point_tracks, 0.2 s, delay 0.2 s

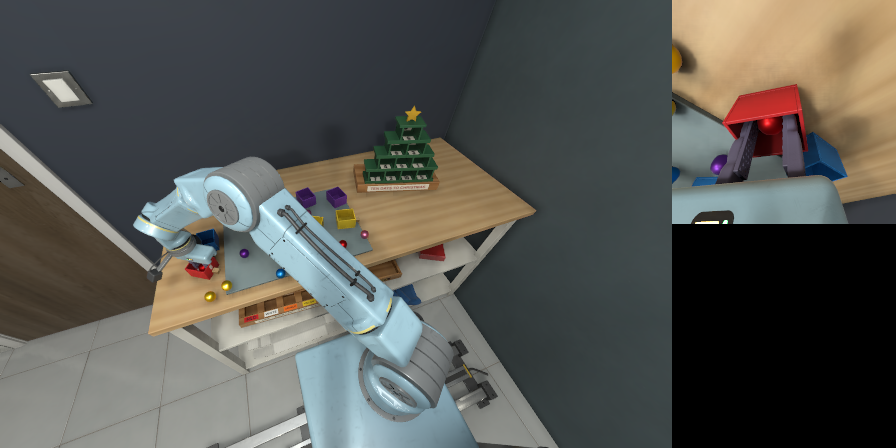R -414 122 691, 0 66 75, -98 -15 14, 30. Base. Camera 626, 0 -66 -75
0: (176.3, 239.1, 0.601)
1: (204.6, 264.9, 0.688)
2: (189.8, 262.1, 0.695)
base: (0.000, 0.000, 0.000)

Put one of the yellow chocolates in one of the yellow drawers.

0: (172.1, 234.6, 0.587)
1: (201.5, 261.5, 0.674)
2: (186.4, 258.7, 0.681)
